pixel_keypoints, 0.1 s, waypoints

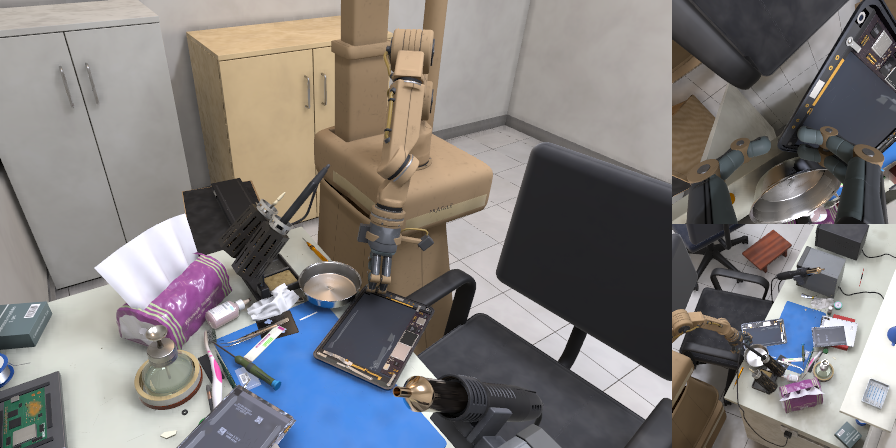R 67 117 875, -17 95 28, 5 29 -96, 23, tips 0 -19 108, 10 19 109, -10 19 109. Camera 1337, 0 -83 -55

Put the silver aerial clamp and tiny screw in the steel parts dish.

R548505492533589496537607489t500500500i500500500m500500500
